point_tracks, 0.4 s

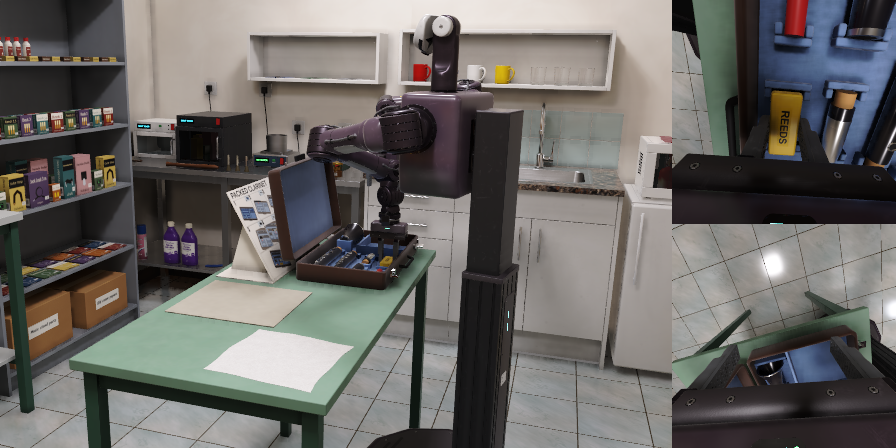R 175 -144 2509, -2 97 23, 87 13 -48, 110. L 165 113 2196, -2 97 23, -95 -9 29, 33. Base. Camera 650, 2 -97 -23
0: (384.2, 150.7, 2.481)
1: (367.3, 181.8, 2.541)
2: (399.4, 185.5, 2.478)
10: (388.4, 221.7, 2.169)
11: (378.8, 257.4, 2.204)
12: (395.0, 259.2, 2.188)
base: (0.000, 0.000, 0.000)

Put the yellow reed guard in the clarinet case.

0: (384.3, 150.7, 2.481)
1: (367.3, 181.8, 2.541)
2: (399.4, 185.5, 2.478)
10: (388.3, 224.0, 2.170)
11: (376.3, 259.5, 2.208)
12: (397.2, 261.8, 2.188)
